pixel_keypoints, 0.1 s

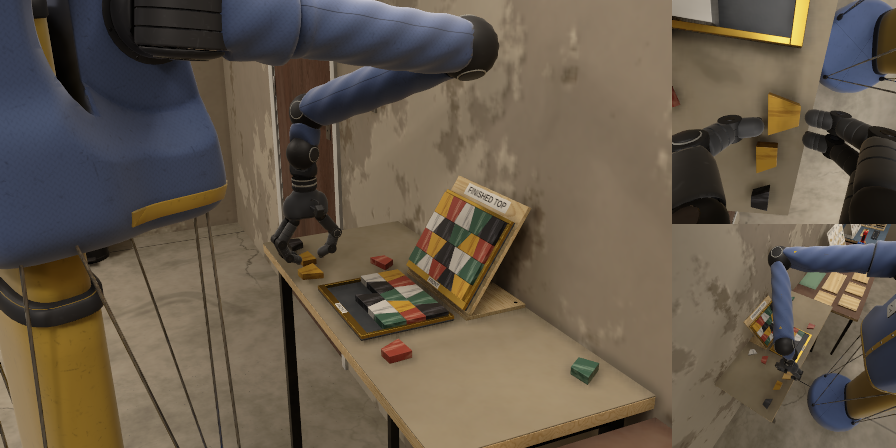R -67 84 1656, 4 95 32, -91 17 -38, 47, tips 0 -36 159, 15 34 160, -15 34 160. Base. Camera 669, -4 -94 -33

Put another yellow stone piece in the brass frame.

R469483501486547502458556501t500501500i500500500m500500500 B500500500
